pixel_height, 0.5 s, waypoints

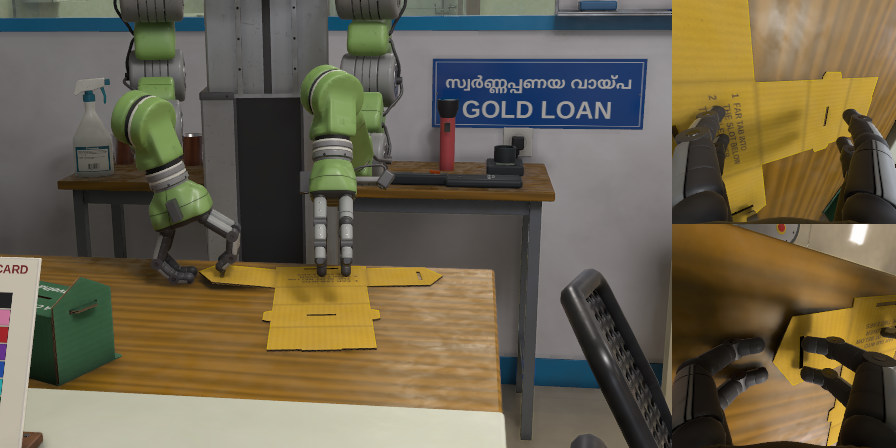R -198 433 1399, 34 94 0, 94 -34 1, 35, tips 18 -26 131, 18 25 130, -18 25 130, -18 -26 130. L -7 397 1335, 0 92 -40, 0 -40 -92, 126, tips 18 74 147, 18 -74 147, -18 -75 146, -18 74 147. Base. Camera 442, 0 25 97, 100 1 0

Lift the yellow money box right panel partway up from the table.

R217267021500499498485t500507500i500491501m500491501r500508501 L333266039497500500500t500500500i500500500m500504501 B500500500
